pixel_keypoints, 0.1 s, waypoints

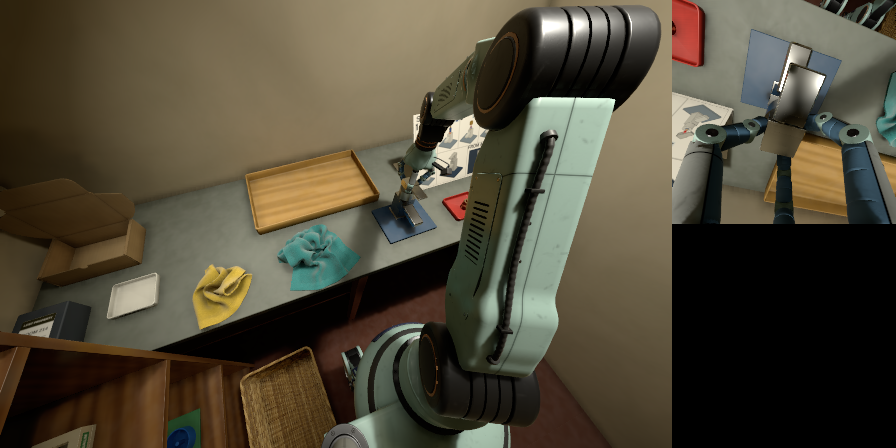R 251 -139 753, 0 56 83, -99 11 -7, 43, tips 0 -28 145, 27 15 146, -25 15 146. Base. Head -18 56. Camera 1544, 0 -56 -83

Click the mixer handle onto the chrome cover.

R583400518579441515565443516t500529485i462479475m538482475 B500500500 E503500
